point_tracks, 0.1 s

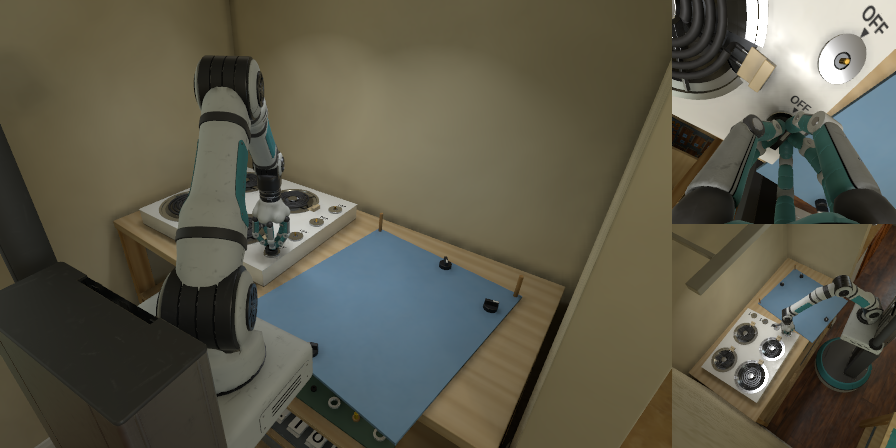R -188 55 1200, -4 86 51, 61 43 -66, 8, tips 0 -9 145, 14 -3 144, 5 10 145, -7 14 144, -12 -6 144. Base. Camera 761, 2 -86 -51
0: (270.0, 206.1, 1.139)
1: (269.5, 239.3, 1.210)
2: (274.4, 243.6, 1.191)
3: (0.000, -0.009, 0.145)
4: (0.014, -0.003, 0.144)
5: (0.005, 0.010, 0.145)
6: (-0.007, 0.014, 0.144)
7: (-0.012, -0.006, 0.144)
base: (0.000, 0.000, 0.000)

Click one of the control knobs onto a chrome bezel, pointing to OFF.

0: (270.1, 210.3, 1.144)
1: (270.3, 244.0, 1.211)
2: (273.7, 247.0, 1.198)
3: (0.000, 0.005, 0.136)
4: (-0.004, 0.002, 0.133)
5: (-0.006, -0.008, 0.132)
6: (0.002, -0.002, 0.133)
7: (0.003, 0.001, 0.133)
